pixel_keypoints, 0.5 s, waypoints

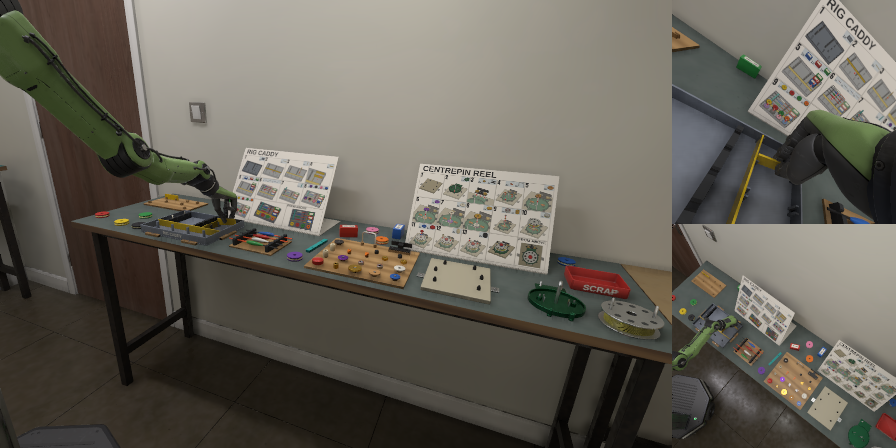R -401 -20 1306, 4 93 36, 51 -33 79, 0, tips 14 39 124, 24 51 126, 6 54 125, -10 43 56. Base. Camera 455, 3 -95 -32

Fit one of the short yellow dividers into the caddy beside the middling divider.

R385446502388495502392492502t502511497i500499499m499495497r500500500 B500500500
